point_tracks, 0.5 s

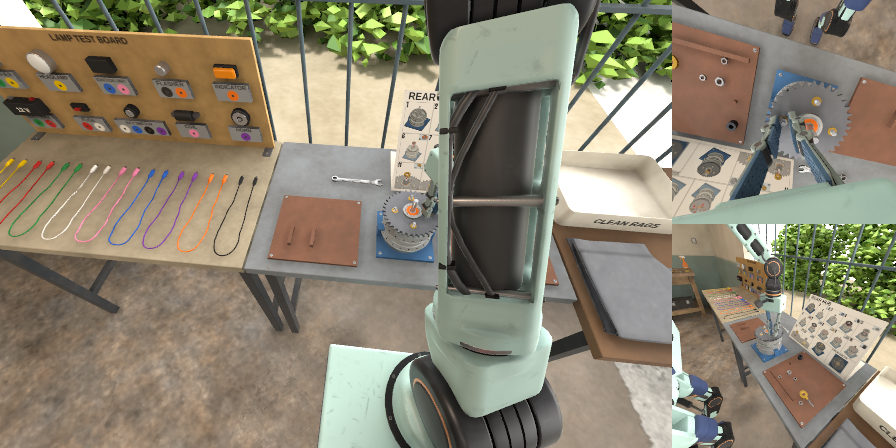R 243 -41 730, -1 57 82, -91 33 -24, 17. Base. Camera 710, 0 -57 -82
0: (447.0, 173.0, 0.631)
1: (437.4, 204.4, 0.734)
2: (425.1, 209.1, 0.725)
base: (0.000, 0.000, 0.000)

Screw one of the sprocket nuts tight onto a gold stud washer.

0: (448.8, 172.2, 0.634)
1: (433.9, 200.7, 0.742)
2: (432.2, 211.8, 0.722)
